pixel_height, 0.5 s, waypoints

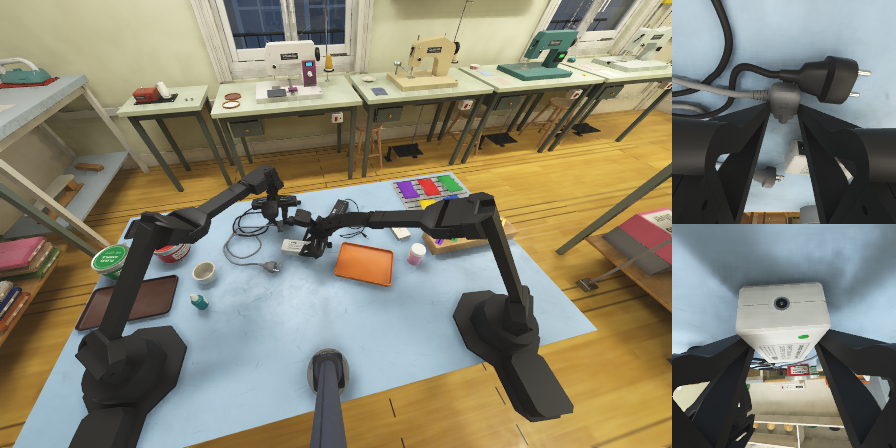R -117 642 449, -67 74 4, -10 -3 -99, 48. L -209 628 548, 3 98 -19, 99 0 11, 25. Camera 665, 0 76 65, 100 0 0

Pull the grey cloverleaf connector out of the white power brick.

R302246023501501499518 L279222038500500500496
